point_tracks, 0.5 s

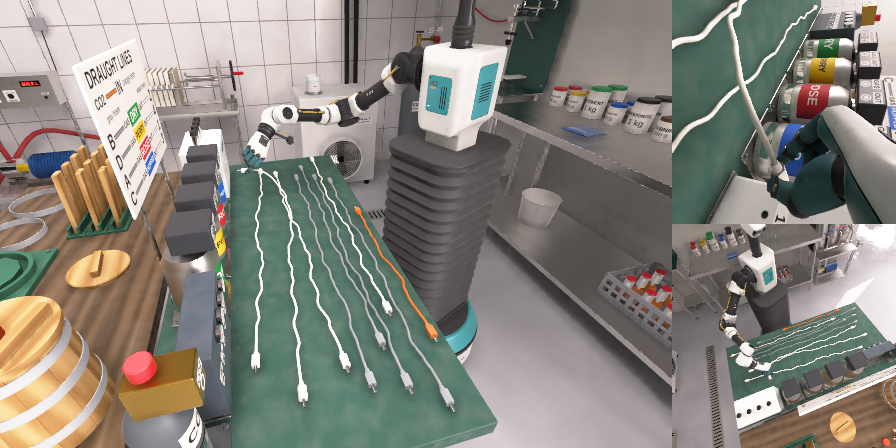R -331 -205 1263, -67 70 26, 25 54 -80, 4, tips 15 34 124, 16 60 126, 7 45 63, -10 43 56, -22 42 51. Base. Camera 1444, -1 -83 -56
0: (265.9, 143.6, 1.232)
1: (246.1, 166.8, 1.273)
2: (246.4, 169.4, 1.254)
3: (0.015, 0.034, 0.124)
4: (0.016, 0.060, 0.126)
5: (0.007, 0.045, 0.063)
6: (-0.010, 0.043, 0.056)
7: (-0.022, 0.042, 0.051)
base: (0.000, 0.000, 0.000)

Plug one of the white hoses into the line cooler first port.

0: (263.2, 145.3, 1.243)
1: (243.8, 168.7, 1.282)
2: (244.0, 170.9, 1.266)
3: (0.019, 0.066, 0.108)
4: (0.022, 0.025, 0.107)
5: (0.007, 0.045, 0.062)
